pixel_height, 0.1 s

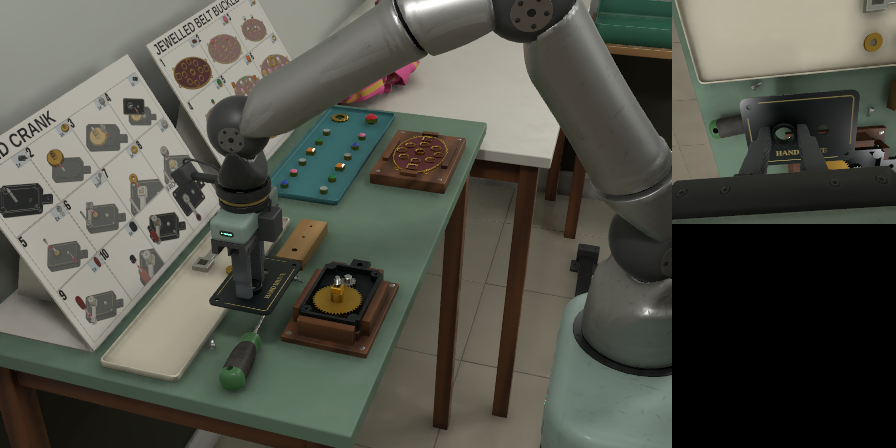R -123 637 909, -1 100 0, 31 1 95, 29. Camera 729, -1 52 86, 100 1 0

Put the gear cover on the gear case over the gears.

R287265108500500499471
